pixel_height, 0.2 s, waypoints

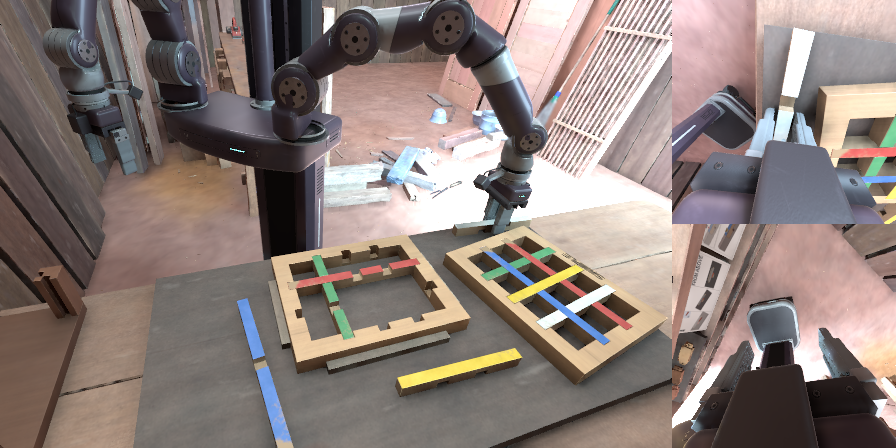R -474 356 699, 0 100 0, -89 0 46, 94. L 401 478 685, 0 100 0, 23 0 -97, 28. Base. Camera 520, 2 58 81, 100 -4 0

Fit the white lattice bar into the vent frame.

R112161164 L492224040500500500500
